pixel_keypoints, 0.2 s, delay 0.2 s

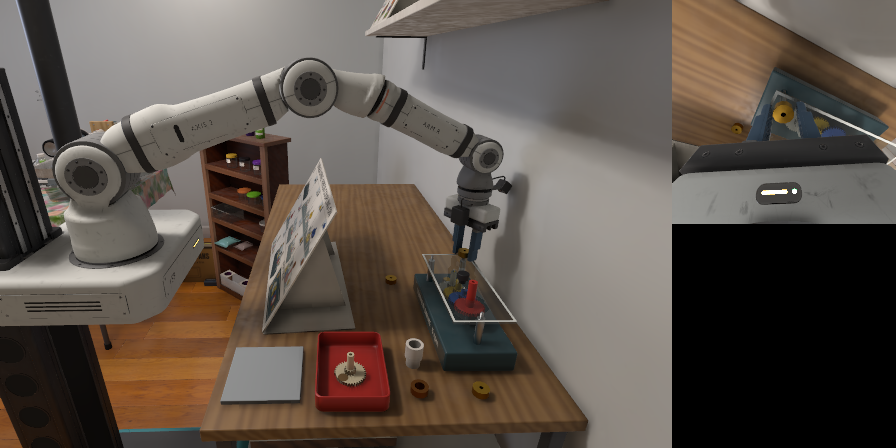R 291 63 890, -1 92 39, 52 34 -78, 33. Base. Camera 1324, 1 -92 -39

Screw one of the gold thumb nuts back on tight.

R635465500615538479639540521 B500500500
